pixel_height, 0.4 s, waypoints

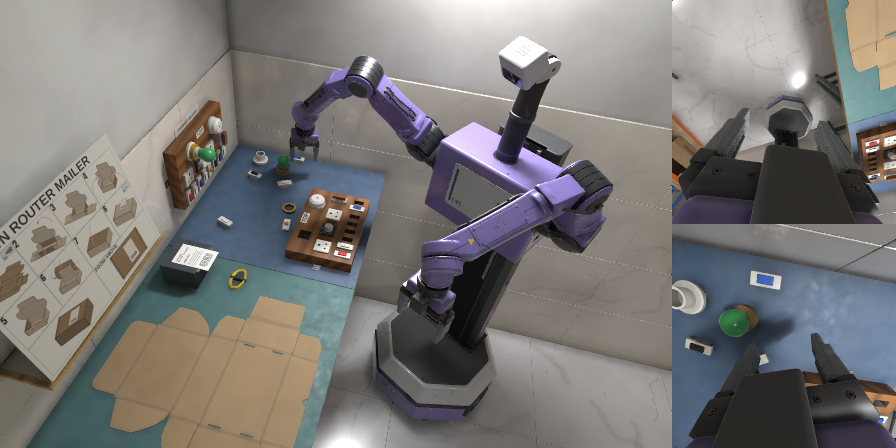R -41 1063 1455, -1 99 15, 99 -1 12, 74. L 256 888 625, 0 100 0, -69 0 72, 94. Base. Camera 1162, 5 69 72, 100 -7 0

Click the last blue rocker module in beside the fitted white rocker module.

R298143093506537501500 L419320273 B500500500
